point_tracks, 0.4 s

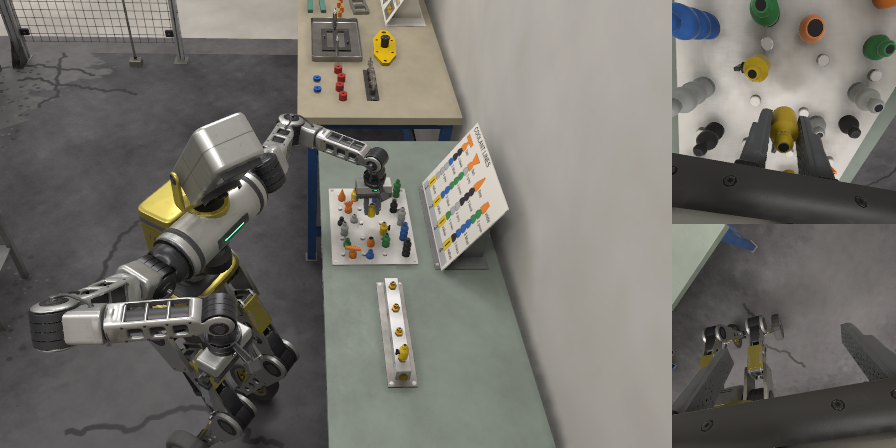R -215 310 1247, -3 72 70, -50 59 -63, 110. L 115 -44 1995, -2 71 70, -100 4 -7, 24. Base. Camera 2193, 3 -72 -70
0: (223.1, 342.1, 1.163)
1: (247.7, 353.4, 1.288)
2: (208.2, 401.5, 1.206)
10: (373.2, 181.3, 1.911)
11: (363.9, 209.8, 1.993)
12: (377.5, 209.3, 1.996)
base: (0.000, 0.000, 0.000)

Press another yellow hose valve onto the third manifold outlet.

0: (223.2, 342.2, 1.163)
1: (247.7, 353.5, 1.288)
2: (208.3, 401.6, 1.206)
10: (379.8, 197.6, 1.829)
11: (373.8, 227.2, 1.910)
12: (379.5, 225.4, 1.917)
